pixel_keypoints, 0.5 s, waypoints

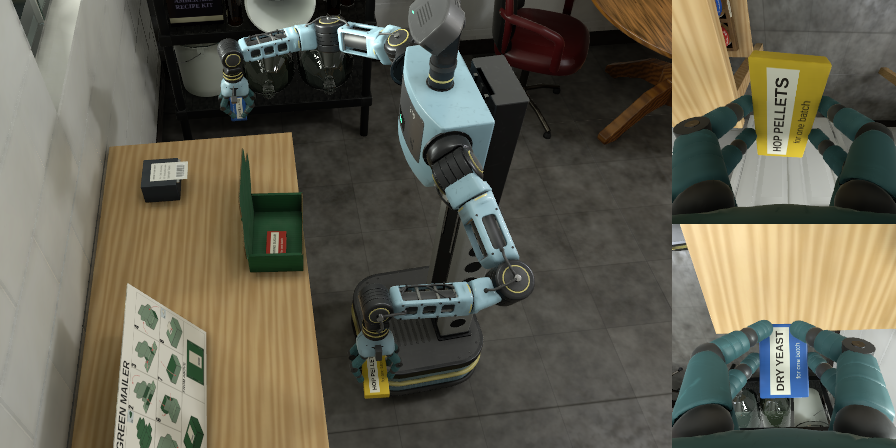R -311 -358 2159, -1 64 77, -99 7 -7, 14, tips 19 -17 128, 19 13 128, -19 30 131, -19 -31 131. L 90 340 1586, 2 77 64, 99 -10 9, 53, tips 18 36 131, 19 -33 131, -19 -36 131, -19 33 131. Base. Camera 2395, 1 -64 -77

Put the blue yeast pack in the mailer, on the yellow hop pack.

R398286500405330500398331500t500500500i500500500m500484496r500516497 L538664500550712500525717500t500493499i500510498m500513498r500490498 B501512461
